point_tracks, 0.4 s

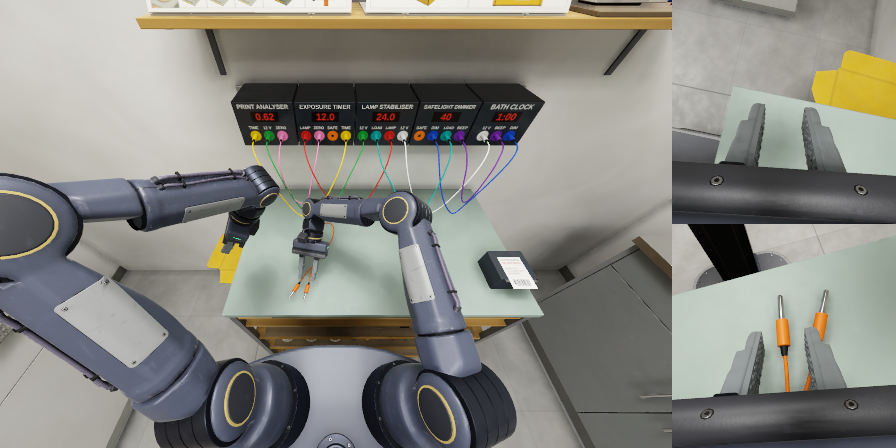R -96 172 748, -14 98 13, -98 -16 12, 33. L -290 52 601, -57 58 58, -13 -76 64, 30. Base. Head 0 50. Camera 740, 0 -64 -77
0: (310.7, 239.7, 0.733)
1: (313.8, 276.0, 0.745)
2: (298.6, 273.1, 0.752)
10: (241.4, 215.3, 0.531)
11: (228.3, 234.9, 0.617)
12: (225.0, 250.1, 0.585)
base: (0.000, 0.000, 0.000)
head: (0.000, 0.871)

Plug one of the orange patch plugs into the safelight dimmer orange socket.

0: (310.8, 248.6, 0.746)
1: (313.9, 284.2, 0.759)
2: (299.4, 281.5, 0.765)
10: (241.4, 215.3, 0.531)
11: (228.4, 234.8, 0.617)
12: (225.0, 250.1, 0.585)
